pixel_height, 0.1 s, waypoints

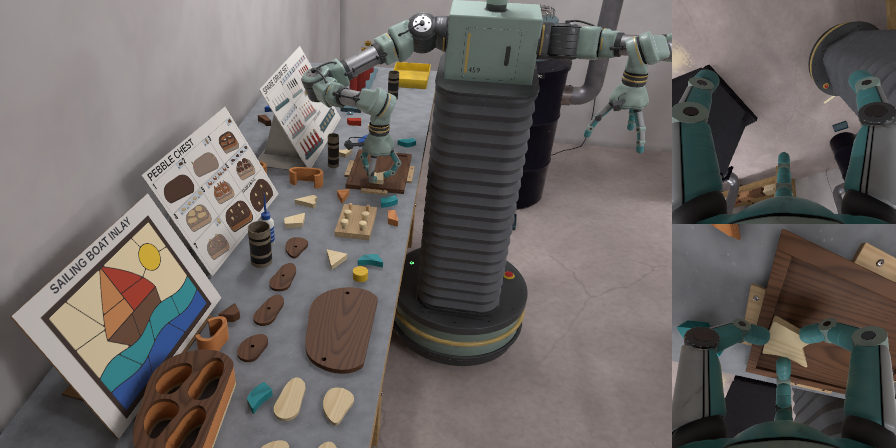R 123 951 1685, -1 100 -1, 37 1 93, 37, tips 0 -25 132, 24 13 133, -24 13 133. L 774 758 1573, 0 100 0, -98 0 21, 142, tips 0 82 147, 71 -41 147, -71 -41 147. Base. Camera 981, 0 55 83, 100 0 0

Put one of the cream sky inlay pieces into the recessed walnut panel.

R376180018500498499486t500500500i496499498m504500498 L618134224501500500500 B500500500
